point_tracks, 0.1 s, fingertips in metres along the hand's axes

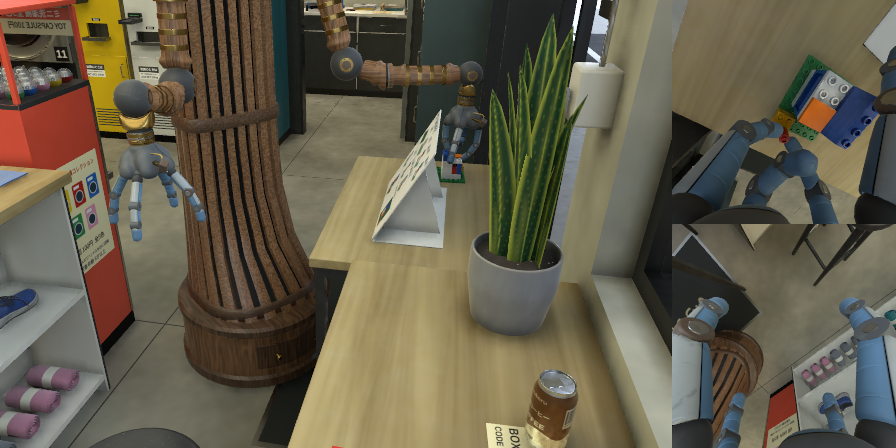R -432 -18 1344, 7 93 36, -99 2 12, 195, tips 0 -110 179, 109 0 179, 0 109 179, -109 0 179. L 434 -244 1980, -5 91 41, -38 36 -85, 105, tips 0 151 153, 16 0 178, 0 26 114, -15 0 179. Base. Camera 1487, 0 -89 -45
0: (146.1, 167.3, 1.300)
1: (198.6, 214.2, 1.331)
2: (113.5, 216.5, 1.358)
3 thumb: (0.000, -0.110, 0.179)
4 index: (0.109, 0.000, 0.179)
5 middle: (0.000, 0.109, 0.179)
6 ring: (-0.109, 0.000, 0.179)
10: (462.2, 120.9, 1.931)
11: (453.8, 158.8, 1.927)
12: (460.7, 149.8, 2.033)
13 thumb: (0.000, 0.151, 0.153)
14 index: (0.016, 0.000, 0.178)
15 middle: (0.000, 0.026, 0.114)
16 ring: (-0.015, 0.000, 0.179)
base: (0.000, 0.000, 0.000)

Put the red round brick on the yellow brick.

0: (146.1, 167.2, 1.301)
1: (198.6, 214.0, 1.331)
2: (113.6, 216.4, 1.358)
10: (462.3, 121.7, 1.932)
11: (453.3, 159.6, 1.928)
12: (460.1, 150.5, 2.035)
13 thumb: (0.000, 0.150, 0.153)
14 index: (0.007, 0.000, 0.174)
16 ring: (-0.007, 0.000, 0.175)
